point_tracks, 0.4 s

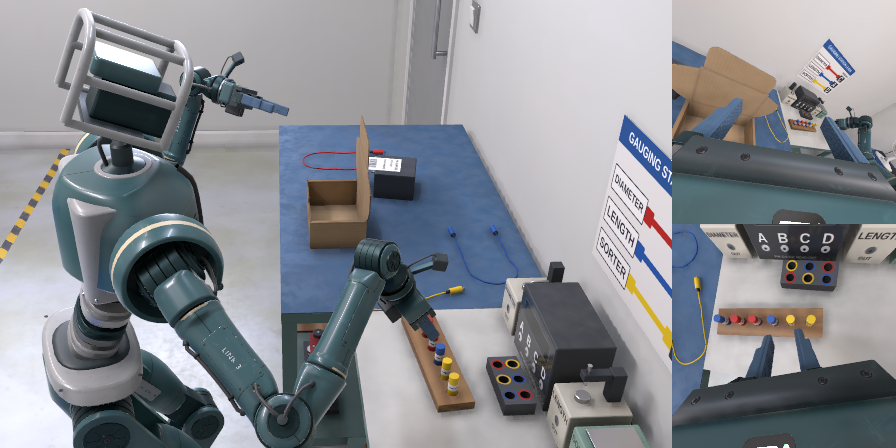R 163 185 1369, 46 62 64, 40 50 -77, 30. L -139 -266 1758, 92 35 -17, -21 9 -97, 110. Base. Camera 1003, 2 -86 -51
0: (398.4, 288.2, 1.292)
1: (418.8, 317.5, 1.388)
2: (432.4, 334.0, 1.350)
10: (228.5, 91.9, 1.779)
11: (266.7, 106.4, 1.695)
12: (283.0, 109.9, 1.821)
base: (0.000, 0.000, 0.000)

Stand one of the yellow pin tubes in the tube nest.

0: (419.1, 303.6, 1.328)
1: (436.0, 336.9, 1.418)
2: (447.3, 353.7, 1.378)
10: (228.6, 91.9, 1.779)
11: (266.7, 106.4, 1.695)
12: (283.0, 109.9, 1.821)
